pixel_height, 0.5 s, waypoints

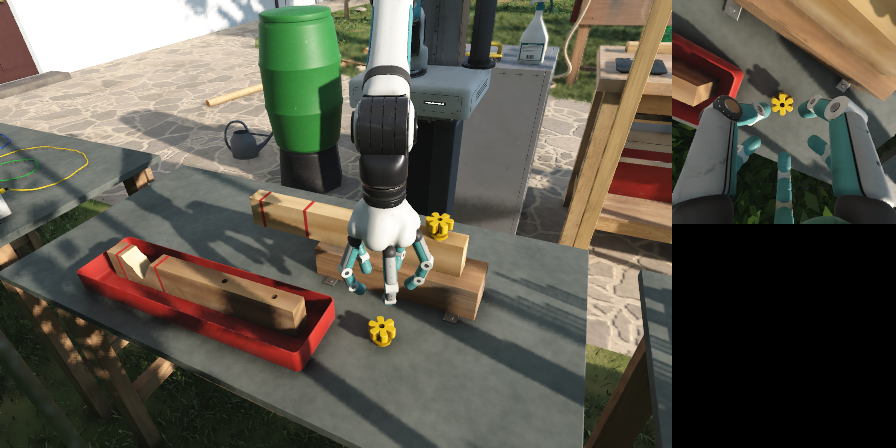R 49 444 495, 0 100 1, 64 1 -77, 63, tips 0 -39 147, 38 -12 146, 24 32 146, -23 32 147, -38 -12 147. Base. Camera 584, -3 56 83, 100 6 0

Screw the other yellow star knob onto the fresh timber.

R381308076500402500500i500500500m500500500r500501500l500500500 B500500500
